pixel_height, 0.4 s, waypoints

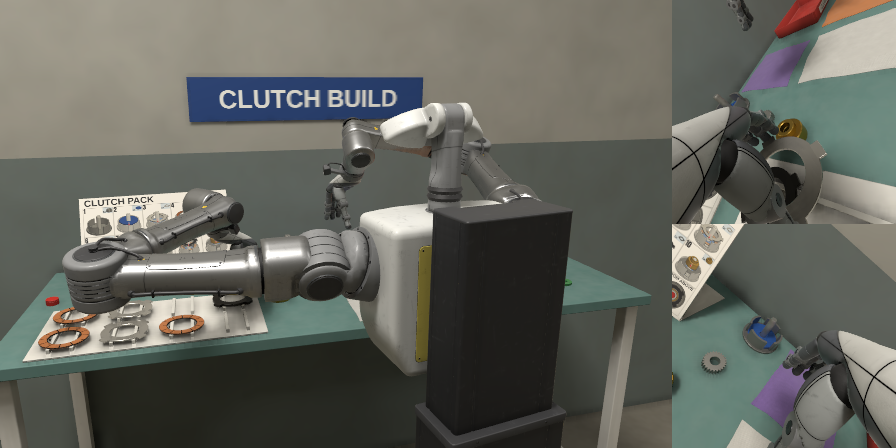R 2 351 1420, 0 100 0, -37 0 93, 104, tips 9 -10 133, 25 112 135, 7 113 135, -11 113 131. L -239 462 1252, 0 100 -2, -51 -2 -86, 104, tips 9 9 133, 25 -128 125, 7 -126 129, -12 -129 121. Base. Camera 564, 0 25 97, 100 0 0

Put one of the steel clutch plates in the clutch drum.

R336219212500500500500 L252264111500501500500t501486504i500501501m500519503 B500500500
